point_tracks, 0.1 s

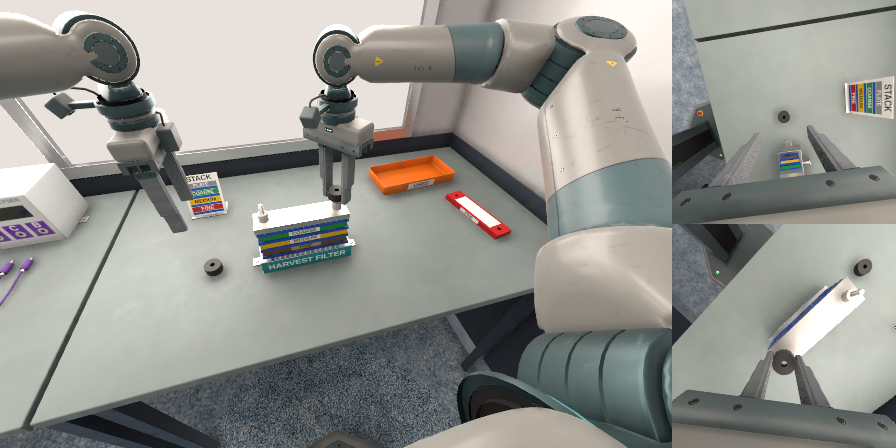R 2 -67 573, 0 73 69, -80 -41 44, 38. L -294 -28 501, 0 73 69, -26 -66 70, 84. Base. Head -26 43. Camera 519, 0 -73 -69
0: (336.0, 140.9, 0.491)
1: (346.6, 197.5, 0.561)
2: (325.4, 187.8, 0.586)
10: (150.8, 150.6, 0.419)
11: (185.0, 192.4, 0.537)
12: (176.6, 226.4, 0.464)
base: (0.000, 0.000, 0.000)
head: (-0.457, 0.752)

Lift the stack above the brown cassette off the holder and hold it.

0: (335.8, 139.4, 0.490)
1: (346.7, 191.3, 0.572)
2: (324.4, 191.5, 0.571)
10: (150.7, 150.6, 0.418)
11: (184.9, 192.4, 0.537)
12: (176.4, 226.4, 0.464)
